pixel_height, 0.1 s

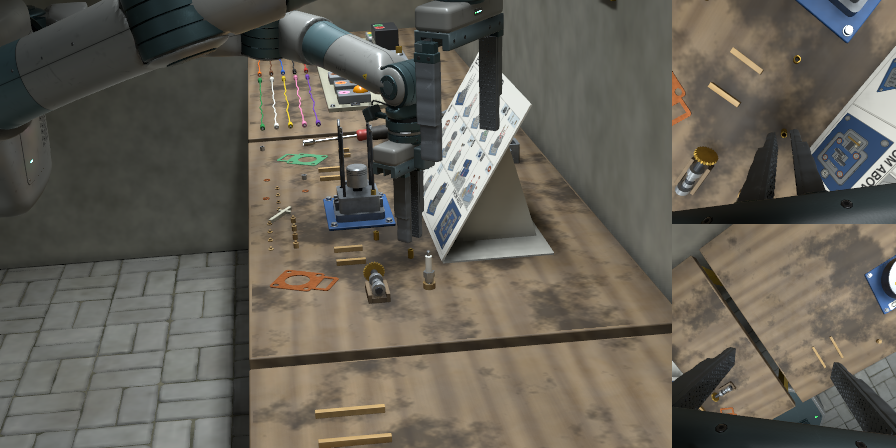R 132 385 1278, 0 100 1, -59 0 -81, 128. L 87 686 1722, -1 100 0, 65 0 76, 18. Base. Camera 734, -2 36 93, 100 6 0

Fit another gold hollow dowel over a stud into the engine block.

R461134348 L409233044500500500500
